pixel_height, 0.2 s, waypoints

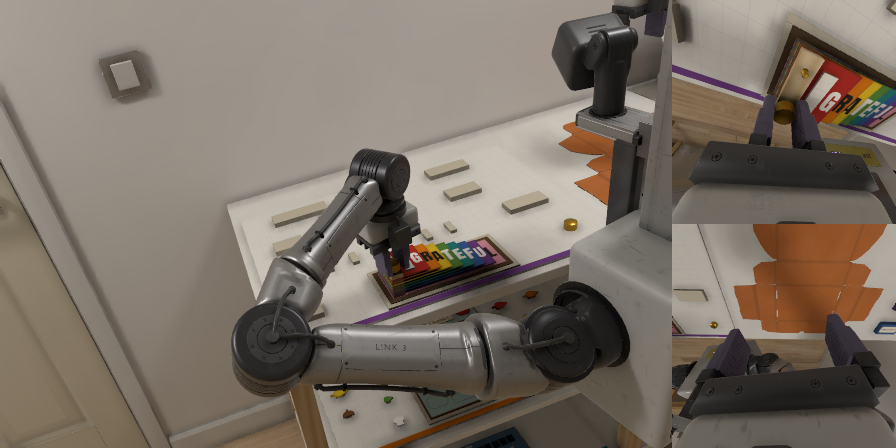R 545 412 1197, 0 100 0, 87 0 48, 94. L -2 605 813, 0 100 0, 87 0 50, 24. Base. Camera 684, -9 53 84, 99 16 0

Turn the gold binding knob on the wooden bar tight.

R636036273 L391261080500546500515 B500500500
